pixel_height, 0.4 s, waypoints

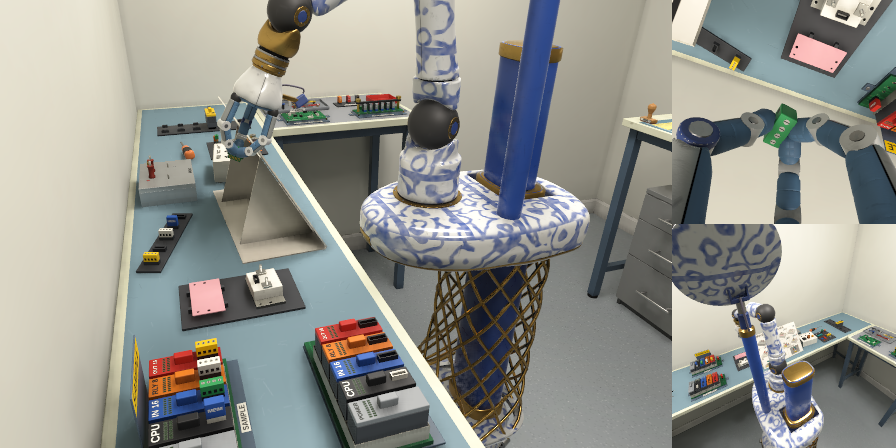R -176 299 890, -40 91 -9, 12 -4 -99, 7, tips 0 -15 145, 5 8 142, -5 8 142. Base. Camera 578, 0 45 89, 100 0 0

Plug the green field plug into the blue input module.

R270172270490491490524t500531477i471478470m529478470 B500500500
